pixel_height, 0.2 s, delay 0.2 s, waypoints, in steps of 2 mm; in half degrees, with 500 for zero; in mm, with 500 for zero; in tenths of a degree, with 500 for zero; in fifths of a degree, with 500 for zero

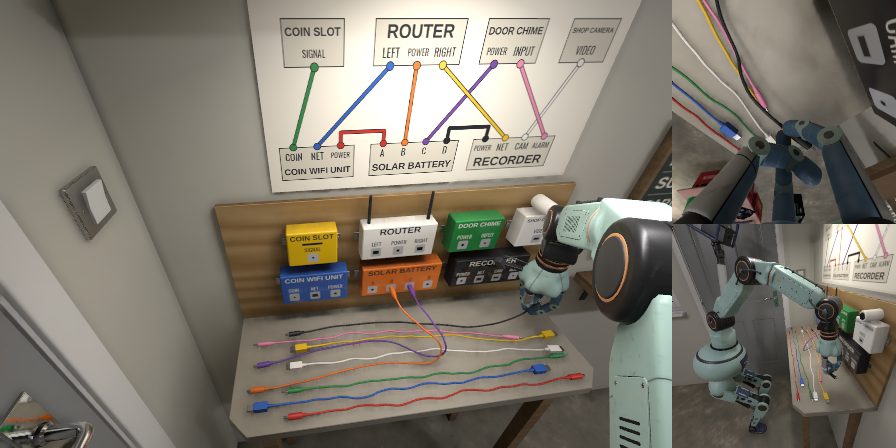R 468 586 498, 5 100 4, 86 -6 50, 12, tips 0 28 100, 6 4 145, -7 3 145. Base. Head -8 34. Camera 1428, 0 56 83, 100 0 0

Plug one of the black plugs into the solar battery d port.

R513302436500465499508i481498488m519498488 B499500500 E500501
